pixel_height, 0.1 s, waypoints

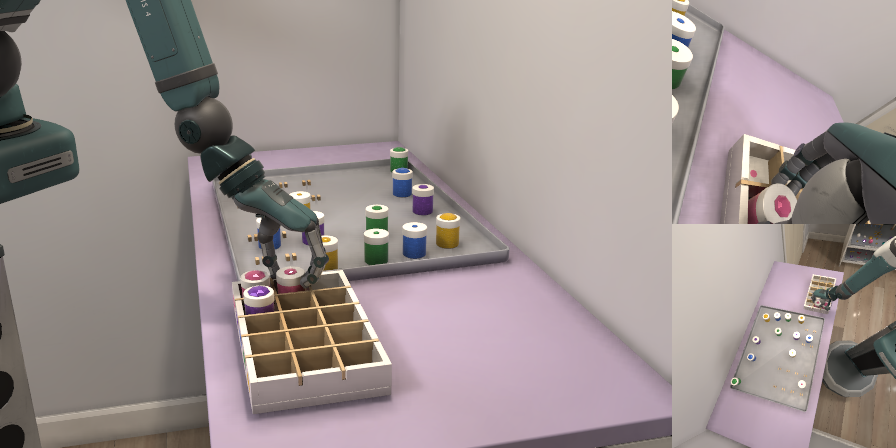R -70 442 941, 0 100 0, 94 0 -35, 34, tips 16 21 124, 21 69 125, 4 70 125. Base. Camera 504, -1 37 93, 100 2 0

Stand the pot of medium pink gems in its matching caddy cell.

R292272061499499500506t500496500i500504500m500503500 B500500500
